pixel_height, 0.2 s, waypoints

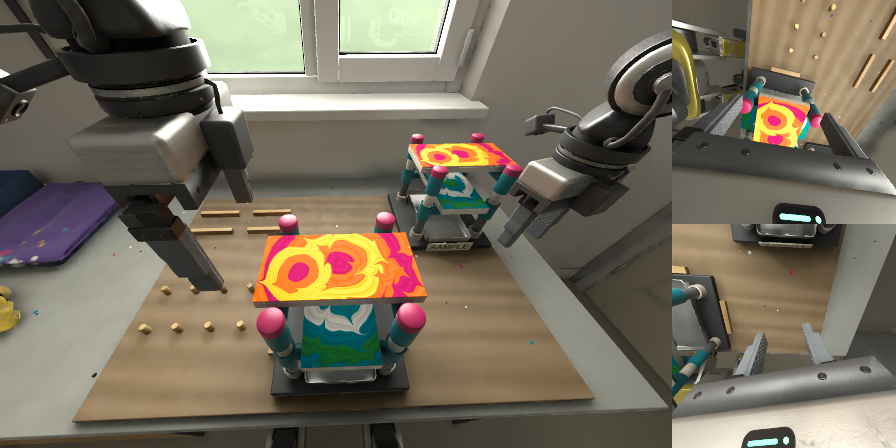R 288 255 235, 0 100 0, 95 0 30, 50. L -113 168 162, 0 100 0, -4 0 100, 110. Base. Head -2 45. Camera 464, 0 71 71, 100 0 0

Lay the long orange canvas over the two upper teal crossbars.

R522233209500500500500 L201234289500500500500 B500500500
